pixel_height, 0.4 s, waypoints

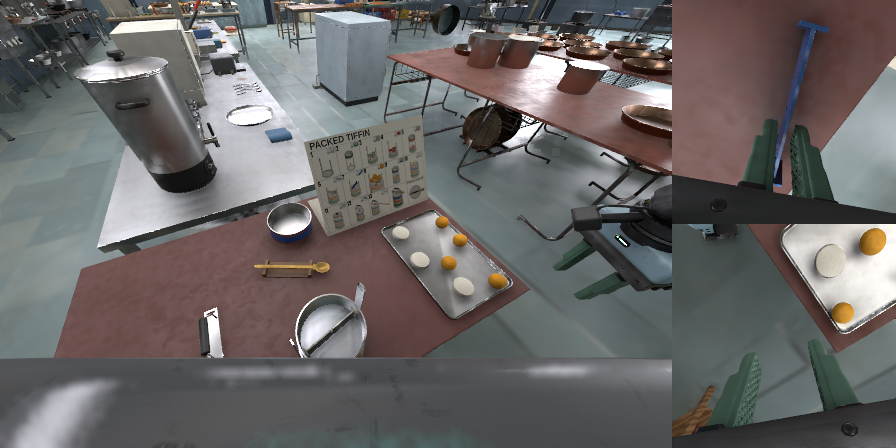R 400 342 179, 0 100 0, -4 0 100, 42. L -542 555 2, 0 100 0, -74 0 -67, 13. Base. Head 0 49. Camera 588, 0 75 66, 100 0 0

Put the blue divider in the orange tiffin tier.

L042419038500500500487 E500500
